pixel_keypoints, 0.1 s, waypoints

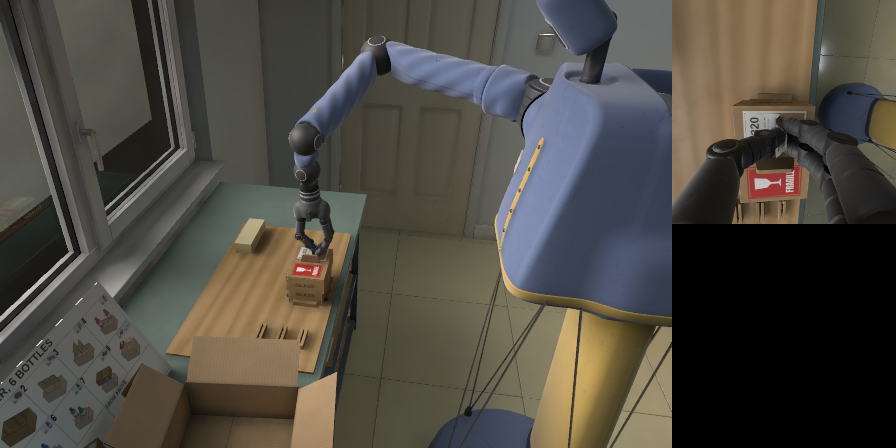R -61 73 1665, 8 86 50, 98 3 -21, 0, tips 0 -8 176, 15 7 178, -15 8 178. Base. Camera 1060, 1 -86 -52

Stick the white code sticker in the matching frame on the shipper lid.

R472485503477535501482535501t500509495i500490495m500492496 B500500500
